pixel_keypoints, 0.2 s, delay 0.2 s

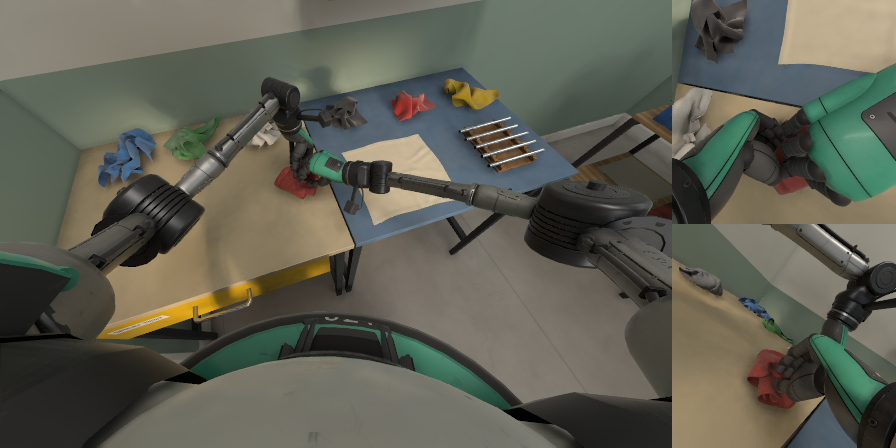R -84 -124 638, -53 17 83, -74 -58 -35, 6, tips 14 37 124, 21 57 125, 4 58 126, -13 58 122, -28 59 109. L -106 -154 660, -20 83 53, -34 44 -83, 29, tips 15 -25 124, 21 -69 125, 4 -68 125, -12 -68 122, -28 -70 110. Base. Head 5 57. Camera 1321, -1 -47 -88

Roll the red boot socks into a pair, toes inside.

R491409501474440503465429498t501498501i501500501m501500500r500500499l500500500 L465352465460420502470407501t500503500i500497500m500496500r500496500l500496499 E499500
